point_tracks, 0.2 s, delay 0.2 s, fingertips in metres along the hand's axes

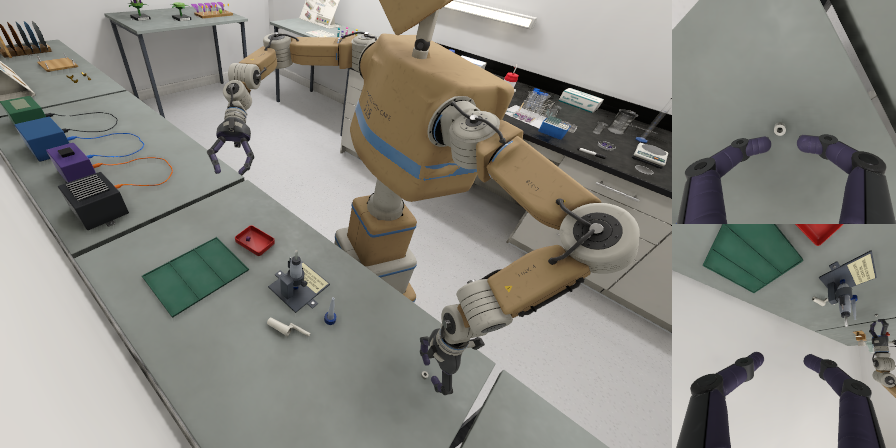R -289 -149 897, -1 96 -29, 99 4 10, 46, tips 0 -32 146, 0 31 146. L 224 355 788, -9 73 68, 23 68 -70, 26, tips 0 22 129, 0 -21 130. Base. Camera 808, 9 -73 -68
0: (233.1, 129.7, 0.932)
1: (216.5, 167.6, 0.894)
2: (241.3, 168.9, 0.900)
3 thumb: (0.000, -0.032, 0.146)
4 index: (0.000, 0.031, 0.146)
10: (444.5, 347.8, 0.707)
11: (432.6, 381.0, 0.772)
12: (424.5, 362.0, 0.804)
13 thumb: (0.000, 0.022, 0.129)
14 index: (0.000, -0.021, 0.130)
base: (0.000, 0.000, 0.000)

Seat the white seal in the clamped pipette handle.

0: (233.2, 129.7, 0.932)
1: (216.5, 167.6, 0.894)
2: (241.3, 168.9, 0.900)
3 thumb: (0.000, -0.031, 0.146)
4 index: (0.000, 0.030, 0.147)
10: (442.6, 349.0, 0.713)
11: (430.8, 381.5, 0.779)
12: (423.1, 363.3, 0.810)
13 thumb: (0.000, 0.021, 0.129)
14 index: (0.000, -0.020, 0.130)
